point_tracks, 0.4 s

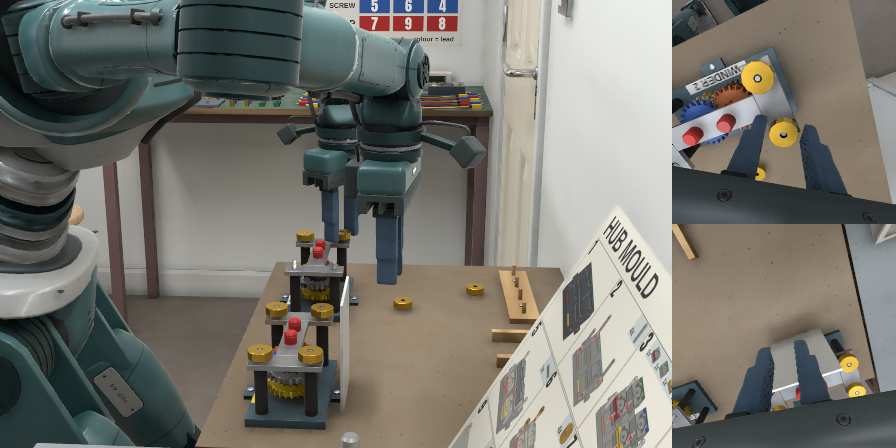R 57 46 1025, 1 96 28, -23 27 -93, 21. L 8 8 1383, 1 96 28, 64 -22 73, 33. Base. Camera 485, -1 -96 -28
0: (389.6, 155.5, 0.992)
1: (392.1, 260.9, 1.044)
2: (385.2, 273.2, 1.006)
10: (340.0, 146.0, 1.349)
11: (352.3, 224.7, 1.403)
12: (328.6, 233.1, 1.364)
base: (0.000, 0.000, 0.000)

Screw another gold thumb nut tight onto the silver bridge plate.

0: (389.8, 155.5, 0.991)
1: (392.3, 261.0, 1.044)
2: (385.4, 273.3, 1.006)
10: (340.2, 146.1, 1.349)
11: (336.0, 223.8, 1.408)
12: (345.4, 234.1, 1.359)
